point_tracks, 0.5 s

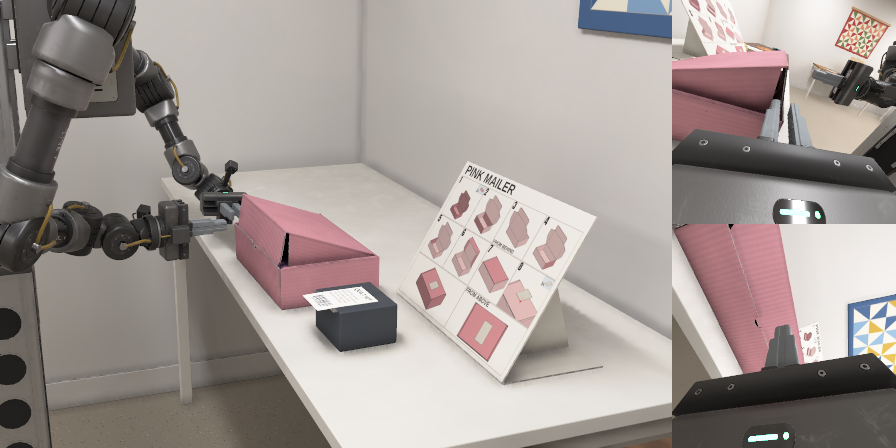R -235 2 1702, 88 -10 47, 4 -96 -27, 0. L -224 -21 1892, 37 27 -89, -92 1 -38, 13. Base. Camera 1412, 1 -96 -29
0: (161.0, 230.4, 1.646)
1: (218.8, 228.9, 1.705)
2: (218.8, 219.4, 1.700)
10: (221.8, 200.3, 1.998)
11: (228.1, 213.8, 1.886)
12: (242.3, 213.7, 1.898)
base: (0.000, 0.000, 0.000)

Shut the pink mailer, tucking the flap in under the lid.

0: (160.9, 230.4, 1.646)
1: (218.8, 228.9, 1.705)
2: (218.7, 219.4, 1.700)
10: (220.3, 197.0, 2.012)
11: (226.4, 210.1, 1.899)
12: (240.5, 210.1, 1.912)
